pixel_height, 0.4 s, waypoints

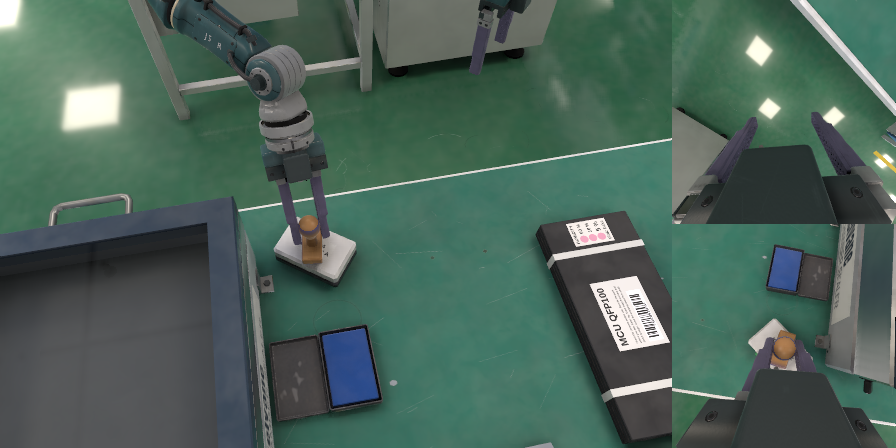R -68 667 388, 12 87 -48, -97 0 -25, 29. L 228 641 718, 0 100 0, -58 0 -81, 80. Camera 753, -4 86 51, 100 5 0

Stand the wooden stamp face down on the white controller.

R310232083500500500531 L488050112
